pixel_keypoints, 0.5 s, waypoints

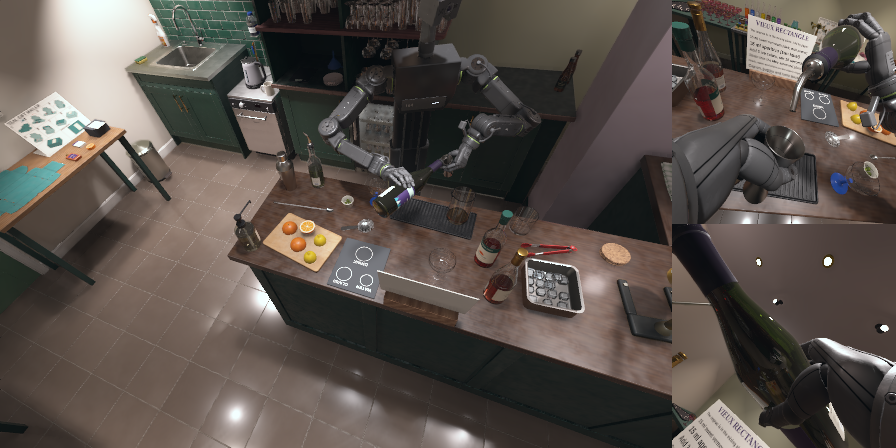R 247 -116 1082, 34 87 -36, 6 -40 -91, 64, tips 12 3 105, 18 80 105, 4 79 105, -10 80 102, -23 80 90. L 420 -233 1242, -66 21 72, -1 -96 28, 5, tips 12 -28 104, 19 -47 105, 5 -43 104, -9 -35 47, -18 -35 43. Base. Camera 1141, -10 -61 -79

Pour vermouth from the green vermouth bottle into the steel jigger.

R557400491567449479574431494t502560479i500480501m501479497r500490500l500501500 L633394500604409499604413501t502491498i499506498m500502499r500500500l500500500 B500500500
